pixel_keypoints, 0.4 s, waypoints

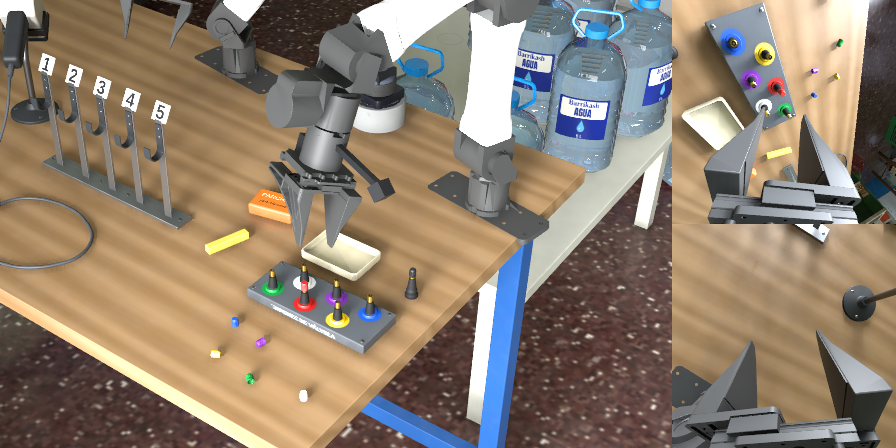R -325 -325 1944, -22 97 10, -97 -20 -16, 75. L -26 19 1493, -26 88 38, -86 -3 -51, 45. Camera 1887, 1 -80 -60

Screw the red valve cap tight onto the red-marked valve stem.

R327129500340229500286211500 L523370509470487494507497500
